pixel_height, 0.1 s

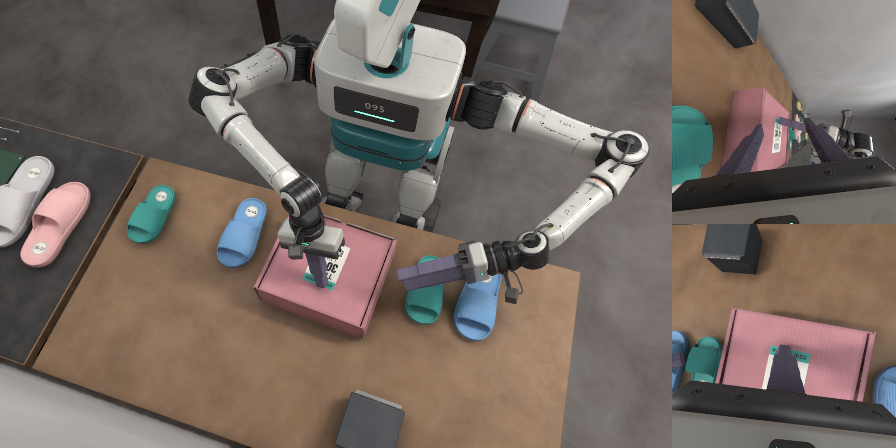R -67 1064 369, 10 94 -32, -93 20 30, 0. L 119 1001 346, -95 28 -13, -27 -96 -8, 77. Base. Camera 1178, -3 90 43, 100 3 0

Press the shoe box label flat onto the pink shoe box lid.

R321280111500500500503 L406279178 B500500500
